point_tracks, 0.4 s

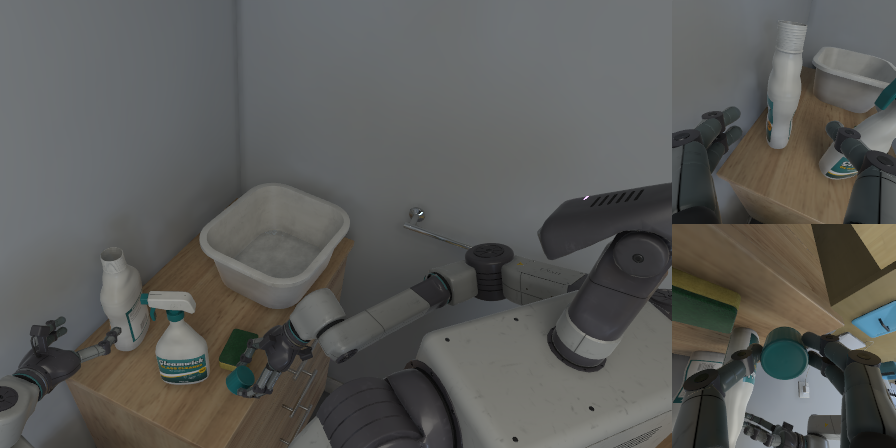R -190 321 987, -69 65 33, 31 67 -67, 42, tips 0 -31 146, 12 27 147, -12 30 146. L -482 206 912, 7 -32 94, 100 8 -5, 92, tips 0 55 145, 12 -54 147, -12 -54 147. Camera 977, 11 -76 -64
0: (281.4, 344.3, 0.947)
1: (241.8, 363.6, 1.008)
2: (246.9, 389.9, 0.966)
3: (0.000, -0.031, 0.146)
4: (0.012, 0.027, 0.147)
5: (-0.012, 0.030, 0.146)
10: (45.4, 367.5, 0.799)
11: (114.0, 332.2, 0.910)
12: (57.9, 326.7, 0.915)
13: (0.000, 0.055, 0.145)
14: (0.012, -0.054, 0.147)
15: (-0.012, -0.054, 0.147)

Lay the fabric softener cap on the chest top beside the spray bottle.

0: (269.9, 360.4, 0.970)
1: (232.3, 381.8, 1.025)
2: (235.7, 401.5, 0.993)
3: (0.000, -0.025, 0.145)
4: (0.012, 0.025, 0.146)
5: (-0.012, 0.022, 0.145)
10: (45.6, 367.5, 0.799)
11: (114.1, 332.1, 0.910)
12: (58.0, 326.7, 0.915)
14: (0.012, -0.055, 0.147)
15: (-0.012, -0.055, 0.147)
